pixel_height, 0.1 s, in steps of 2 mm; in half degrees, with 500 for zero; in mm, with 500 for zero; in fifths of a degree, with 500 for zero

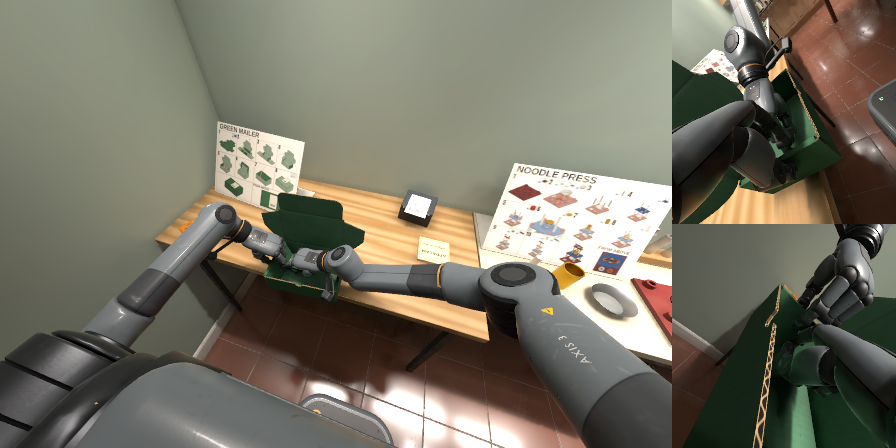R -109 648 392, -17 95 25, -89 -25 37, 0, tips 36 77 94, 28 97 124, 6 40 64, -13 38 60. L -186 589 387, 10 99 8, -99 9 12, 12, tips 16 -26 123, 25 -65 124, 6 -44 68, -13 -41 61. Head 18 47. Camera 1453, 0 73 68, 100 0 0

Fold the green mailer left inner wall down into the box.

R301270402500500499500t500500500i502514496m500500500r500500500 L276262432500500500488t502486497i500500500m500500499r500500499
